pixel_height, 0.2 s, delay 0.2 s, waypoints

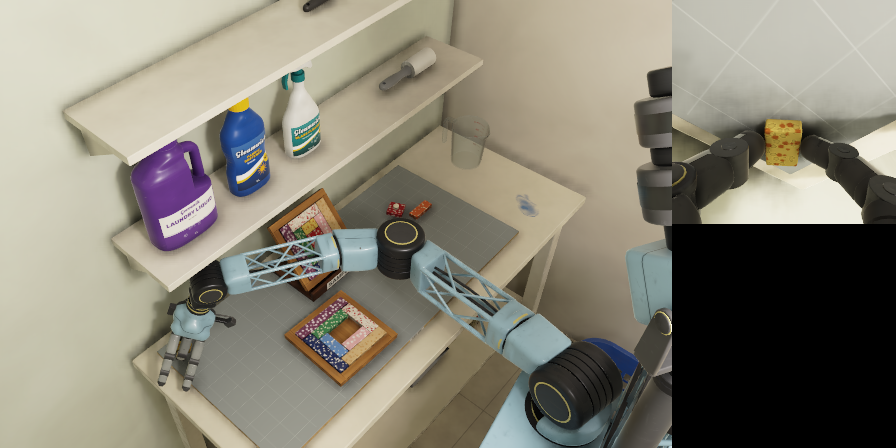R -432 1457 1017, -38 93 3, -5 1 -100, 28, tips 0 -28 176, 30 123 159, 0 24 178, -30 124 157. Base. Camera 1494, -2 71 70, 100 3 0

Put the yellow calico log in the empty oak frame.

R187343036500500500481t500505499i500490507m500492498r500491507 B501500500
